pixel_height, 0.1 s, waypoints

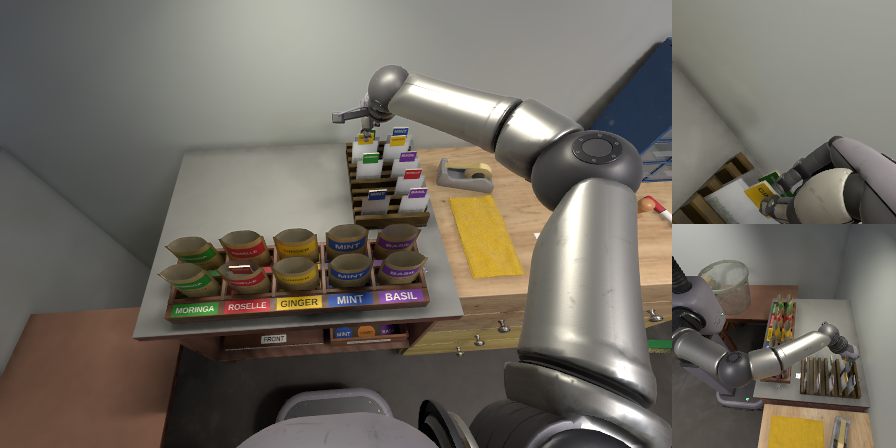R 68 472 546, 0 100 0, -6 0 100, 0, tips 13 34 105, 14 47 106, 5 36 62, -8 34 55. Base. Head -4 57. Camera 593, 0 84 54, 100 0 0

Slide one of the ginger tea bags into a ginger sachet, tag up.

R368105197500499500501t500506499i501493499m500501500r500500500 B500500500 E503499
